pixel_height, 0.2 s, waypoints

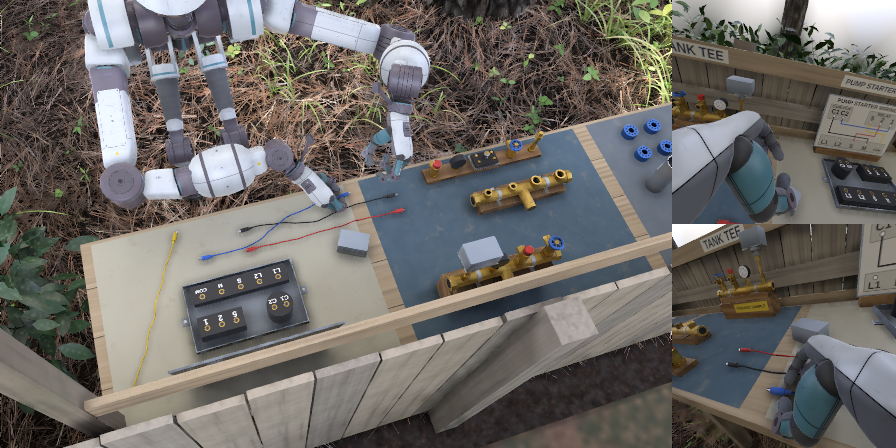R 120 1697 949, 62 75 25, 37 1 -93, 12, tips 24 35 133, 26 81 135, 8 54 93. L 187 1413 868, -55 75 -37, -56 0 83, 12, tips 24 -35 133, 26 -81 135, 9 -55 93. Base. Camera 1701, 6 89 45, 100 -6 0

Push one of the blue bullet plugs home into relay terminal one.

R340196001500500500499t500500500i500500500m500500500 L372171287500500500501t500500500i500500500m499500500 B500500500
